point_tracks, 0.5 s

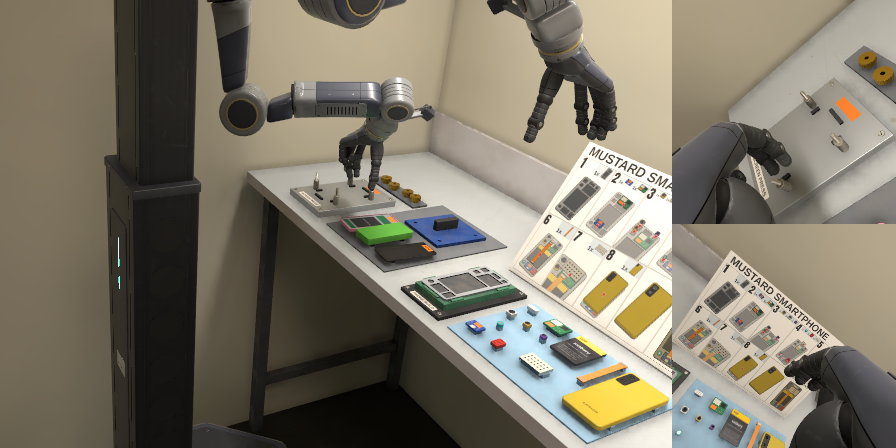R 327 -135 1083, -10 90 42, 85 -14 51, 96, tips 15 -12 123, 21 106 124, 4 106 125, -13 107 122, -28 104 102. L 58 -101 1632, -9 91 40, 48 39 -78, 62, tips 15 -9 124, 24 -86 125, 6 -85 125, -10 -40 66, -21 -39 60. Base. Camera 679, 10 -90 -42
0: (578.4, 48.5, 1.032)
1: (530.2, 133.5, 1.053)
2: (585.5, 127.7, 1.112)
3: (0.015, -0.012, 0.123)
4: (0.021, 0.106, 0.124)
5: (0.004, 0.106, 0.125)
6: (-0.013, 0.107, 0.122)
7: (-0.028, 0.104, 0.102)
10: (367.5, 124.6, 1.584)
11: (371.2, 183.6, 1.600)
12: (352.2, 170.9, 1.664)
13: (0.015, -0.009, 0.124)
14: (0.024, -0.086, 0.125)
15: (0.006, -0.085, 0.125)
16: (-0.010, -0.040, 0.066)
17: (-0.021, -0.039, 0.060)
base: (0.000, 0.000, 0.000)

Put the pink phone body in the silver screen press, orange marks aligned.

0: (578.6, 48.8, 1.032)
1: (530.4, 133.8, 1.053)
2: (585.8, 128.0, 1.111)
10: (377.7, 149.0, 1.544)
11: (383.8, 209.5, 1.544)
12: (365.7, 199.0, 1.616)
13: (0.015, -0.008, 0.124)
15: (0.006, -0.086, 0.125)
16: (-0.010, -0.041, 0.065)
17: (-0.021, -0.039, 0.059)
